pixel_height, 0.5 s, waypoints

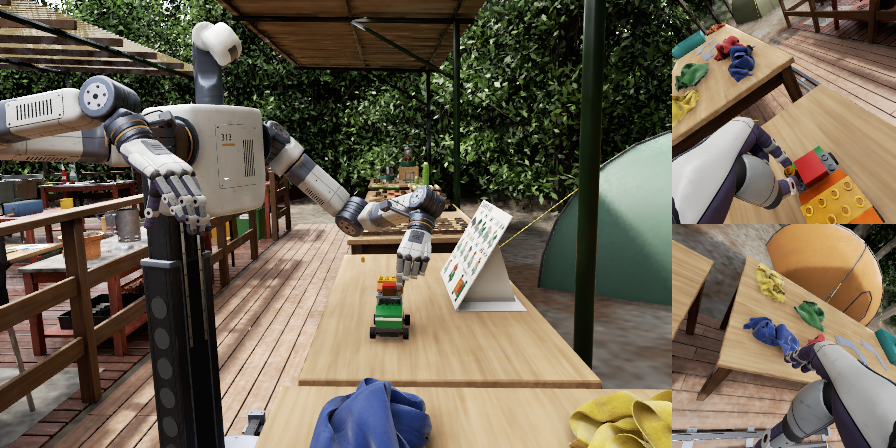R -259 112 803, 0 100 0, 88 0 -47, 96, tips 15 -12 123, 21 106 124, 4 106 125, -13 107 122, -28 104 102. L 144 338 1207, -20 98 5, 27 1 96, 5, tips 15 -31 124, 16 -57 126, 7 -45 64, -10 -43 57, -22 -41 52. Base. Camera 468, -1 15 99, 100 4 0

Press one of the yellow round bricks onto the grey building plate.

R175223356 L398285127500500500495t501492498i501509497m500500500r500501500l500501501 B500500500
